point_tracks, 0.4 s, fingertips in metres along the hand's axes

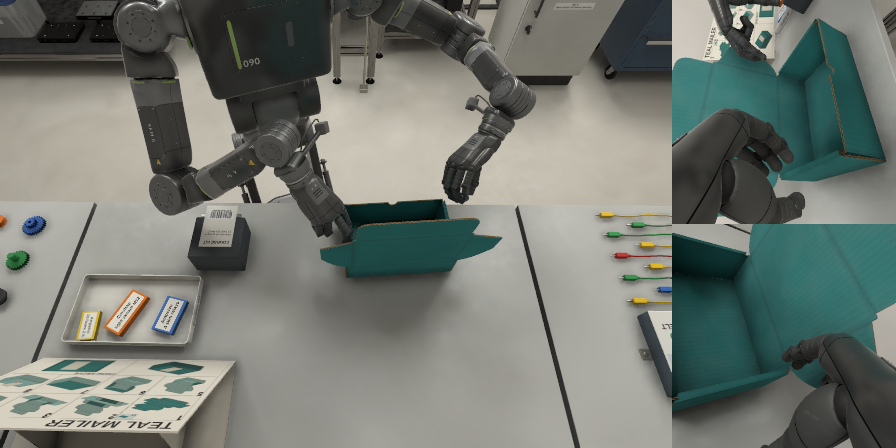R -17 -1 876, 1 51 86, 75 56 -34, 96, tips 15 -11 123, 23 104 125, 6 104 126, -10 39 74, -21 38 69. L 289 -72 913, 11 86 50, 91 -29 30, 30, tips 15 -24 124, 21 -69 125, 4 -69 126, -12 -69 122, -28 -71 109. Base. Camera 1740, -2 -51 -86
0: (325.6, 190.8, 0.773)
1: (307.9, 207.9, 0.896)
2: (347.4, 237.5, 0.856)
3 thumb: (0.015, -0.011, 0.123)
4 index: (0.023, 0.104, 0.125)
5 middle: (0.006, 0.104, 0.126)
6 ring: (-0.010, 0.039, 0.074)
7 little: (-0.021, 0.038, 0.069)
10: (464.0, 141.1, 0.853)
11: (469.8, 188.6, 0.920)
12: (452.1, 194.3, 0.906)
13 thumb: (0.015, -0.024, 0.124)
14 index: (0.021, -0.069, 0.125)
15 middle: (0.004, -0.069, 0.126)
16 ring: (-0.012, -0.069, 0.122)
17 little: (-0.028, -0.071, 0.109)
base: (0.000, 0.000, 0.000)

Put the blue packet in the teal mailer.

0: (318.3, 192.5, 0.773)
1: (300.7, 211.1, 0.894)
2: (341.5, 237.2, 0.859)
3 thumb: (0.015, -0.006, 0.124)
4 index: (0.024, 0.097, 0.125)
5 middle: (0.006, 0.099, 0.125)
6 ring: (-0.010, 0.040, 0.066)
7 little: (-0.021, 0.039, 0.061)
10: (464.1, 141.1, 0.853)
11: (469.9, 188.6, 0.921)
12: (452.4, 194.3, 0.906)
